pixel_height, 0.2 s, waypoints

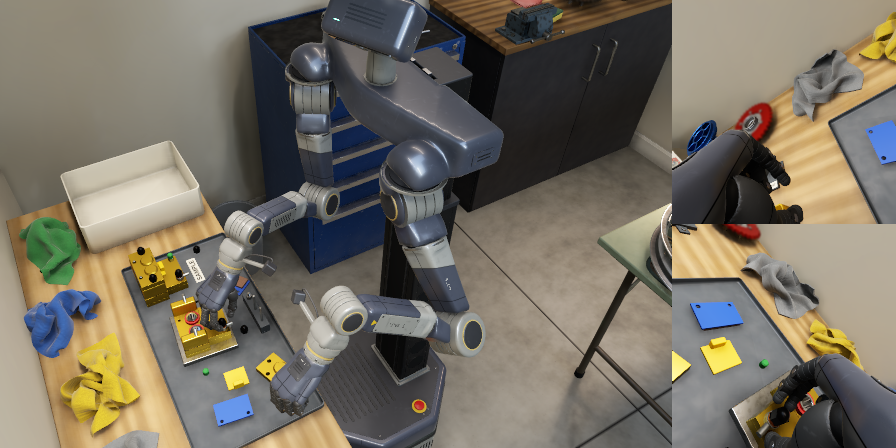R -266 1188 869, 0 100 0, -62 0 -79, 28, tips 14 25 124, 24 68 125, 6 68 125, -10 40 66, -21 39 59. L -83 1076 595, 0 100 0, 78 0 63, 12, tips 15 -28 124, 15 -66 126, 6 -43 74, -10 -40 66, -22 -39 60. Base. Camera 1272, 0 71 71, 100 0 0

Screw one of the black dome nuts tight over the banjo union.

R222318085500451500501t500500500i500500500m500500500r500500500l501500500 L292400195500500500499t500501500i500500500m500500500r500500500l500500500
